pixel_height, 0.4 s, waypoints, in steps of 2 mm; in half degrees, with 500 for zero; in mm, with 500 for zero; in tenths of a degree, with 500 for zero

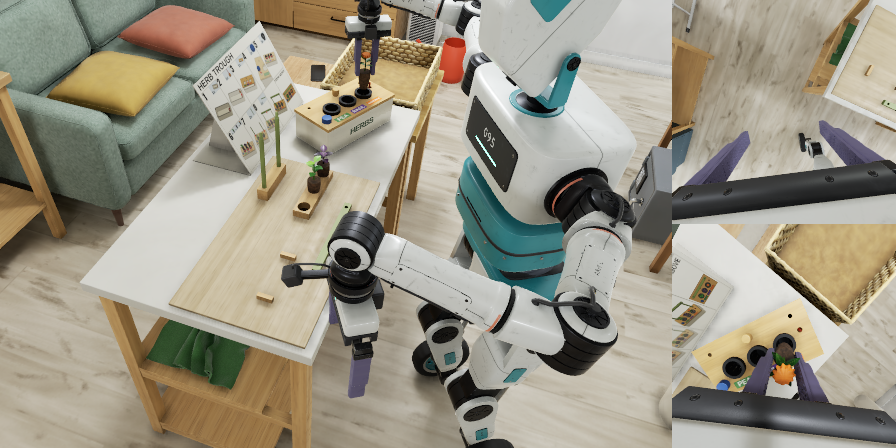R 124 888 1581, 0 100 -1, 98 0 18, 36. L 47 786 506, 0 100 0, -22 0 98, 128. Base. Camera 1874, 3 70 71, 100 -4 0

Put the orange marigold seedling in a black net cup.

R364071490500500500497 L345351544 B500500500
